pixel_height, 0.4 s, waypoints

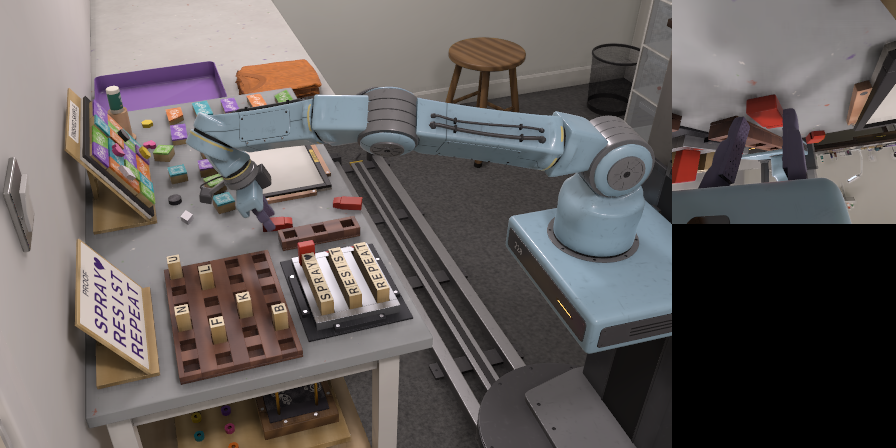R -156 785 1143, 43 90 5, -10 0 99, 37. Base. Camera 794, -2 58 81, 100 3 0

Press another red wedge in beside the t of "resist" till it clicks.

R268216000500500500500 B500500500
